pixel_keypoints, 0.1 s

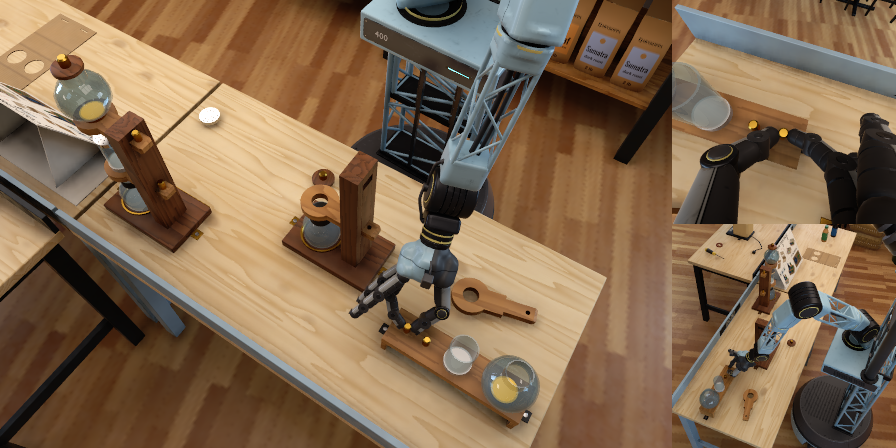R 146 194 1073, -22 90 37, -95 -29 14, 9, tips 0 -18 176, 30 106 172, 0 14 178, -30 103 173. Camera 1116, -2 -52 -86

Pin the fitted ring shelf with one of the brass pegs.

R590554478577636480568631479t500508497i500502499m500489496r500497502
